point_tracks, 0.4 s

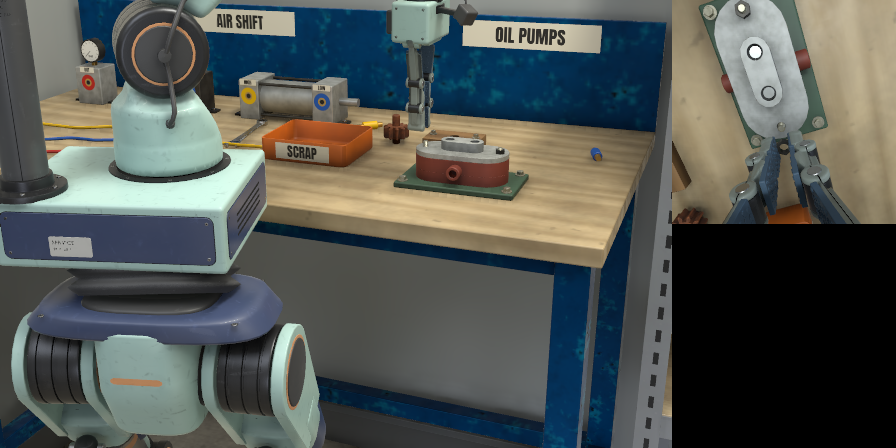R 131 -169 1486, 2 93 37, -43 34 -83, 12. Camera 487, -2 -93 -36
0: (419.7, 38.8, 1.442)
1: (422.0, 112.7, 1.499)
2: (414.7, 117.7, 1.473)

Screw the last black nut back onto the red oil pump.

0: (425.0, 44.6, 1.440)
1: (425.3, 119.1, 1.494)
2: (423.1, 122.6, 1.476)
